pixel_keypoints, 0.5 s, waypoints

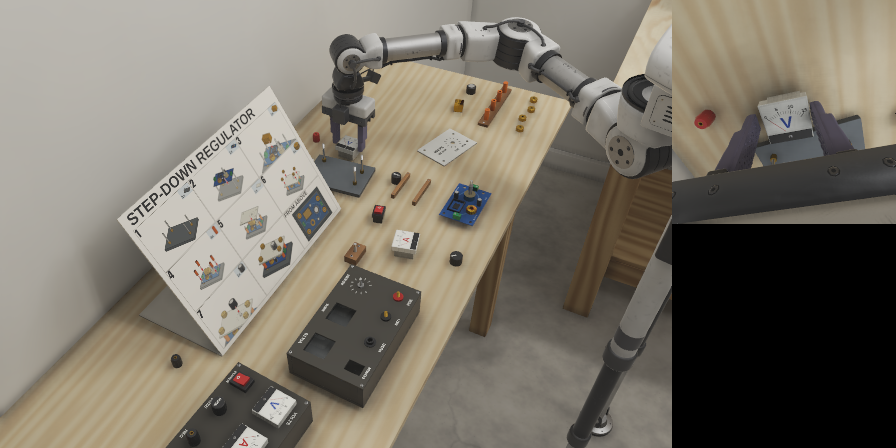R 30 -191 1480, 3 71 70, 86 33 -37, 55. Base. Camera 930, -4 -72 -70

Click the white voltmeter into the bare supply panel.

R511300491501362490522372494 B500500500
